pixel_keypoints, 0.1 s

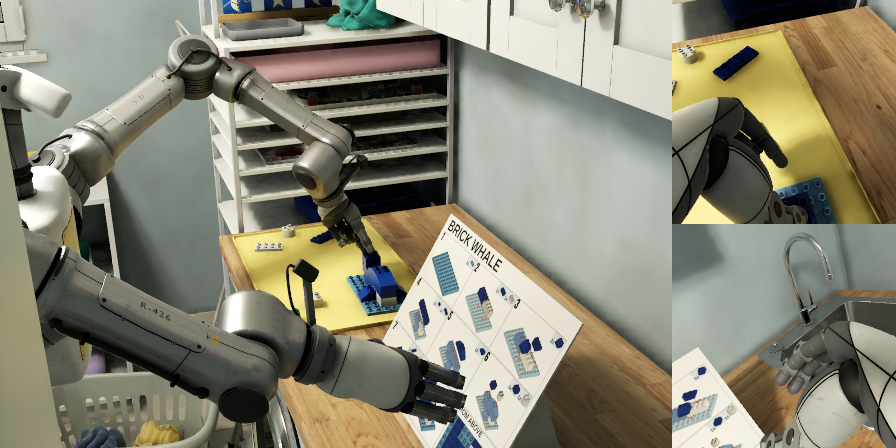R 110 184 1039, 55 29 78, 76 21 -61, 49, tips 13 18 134, 25 83 135, 7 84 136, -11 84 131. L 64 50 1852, 56 82 12, 23 -1 -97, 27, tips 14 -21 135, 16 -80 136, 7 -47 80, -11 -43 71. Base. Camera 796, -4 -93 -36

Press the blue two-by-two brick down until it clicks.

R541705500571718499616743502t500500500i500500500m500500499r500501500 L499459497531530500527528497t500497500i500500500m500500500r500500500 B500500500
